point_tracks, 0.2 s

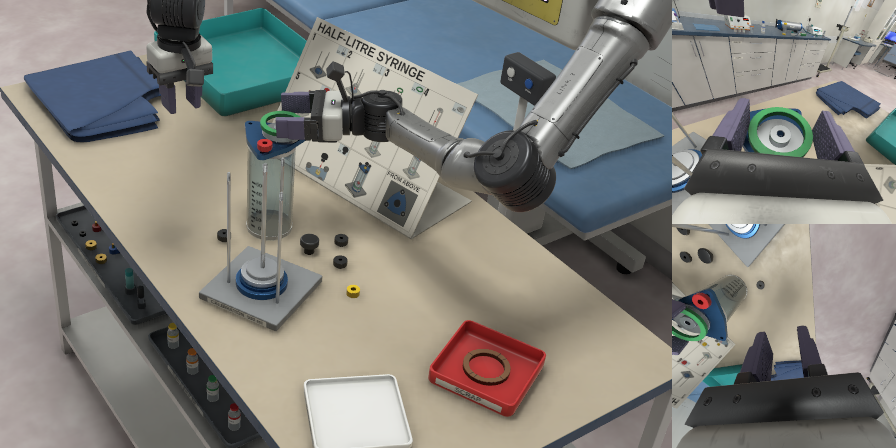R -258 -207 1715, -6 80 59, -85 27 -45, 33. L -90 -195 1845, -100 -2 7, 7 -59 81, 77. Base. Camera 1191, 6 -80 -59
0: (177.9, 33.0, 1.644)
1: (194.6, 95.4, 1.727)
2: (165.3, 102.3, 1.703)
10: (351.5, 114.8, 1.837)
11: (287.4, 100.8, 1.885)
12: (281.6, 128.1, 1.806)
base: (0.000, 0.000, 0.000)

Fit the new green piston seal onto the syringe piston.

0: (177.7, 33.0, 1.643)
1: (194.3, 95.3, 1.727)
2: (165.0, 102.2, 1.703)
10: (352.5, 96.0, 1.808)
11: (286.5, 84.3, 1.850)
12: (282.1, 108.3, 1.780)
